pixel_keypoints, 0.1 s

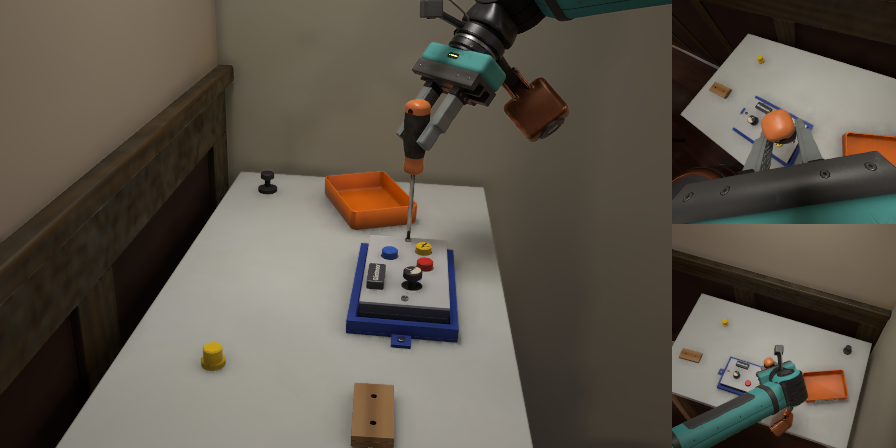R 104 -114 928, -56 83 -4, -57 -34 75, 30. Camera 470, 3 -91 -42

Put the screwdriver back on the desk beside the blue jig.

R633253495584370512575364488
